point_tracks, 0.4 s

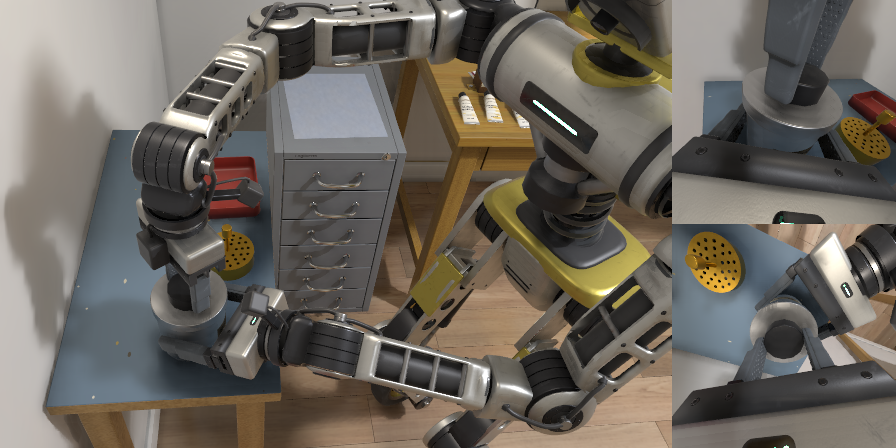R -186 78 717, -10 69 71, 65 59 -48, 50. L -195 122 765, -92 -13 37, 36 -64 67, 87. Base. Camera 695, 10 -69 -71
0: (177.7, 218.7, 0.632)
1: (171.9, 268.1, 0.734)
2: (201.7, 304.0, 0.701)
10: (267.8, 332.9, 0.721)
11: (209.5, 285.7, 0.801)
12: (166.4, 346.3, 0.729)
base: (0.000, 0.000, 0.000)

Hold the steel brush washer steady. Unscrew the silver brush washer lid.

0: (177.6, 218.6, 0.632)
1: (160.7, 269.6, 0.730)
2: (213.2, 302.2, 0.704)
10: (267.6, 332.8, 0.721)
11: (207.5, 288.2, 0.798)
12: (168.4, 343.1, 0.732)
